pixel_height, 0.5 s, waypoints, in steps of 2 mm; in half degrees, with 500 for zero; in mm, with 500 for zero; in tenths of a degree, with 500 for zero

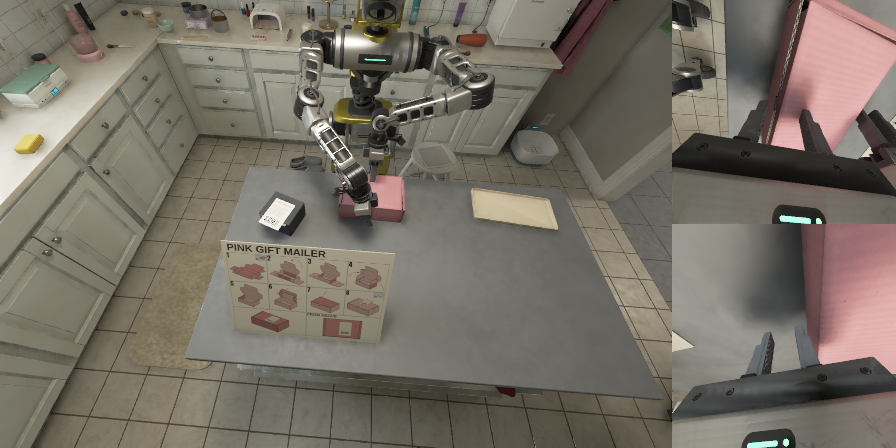R 137 792 555, 32 95 -4, 8 1 100, 30. L 156 762 736, -2 98 -21, -8 -21 -97, 46. Base. Camera 1715, 2 83 56, 100 -3 0

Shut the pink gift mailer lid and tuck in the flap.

R369217462500500500500 L371176470500500500501 B500500500
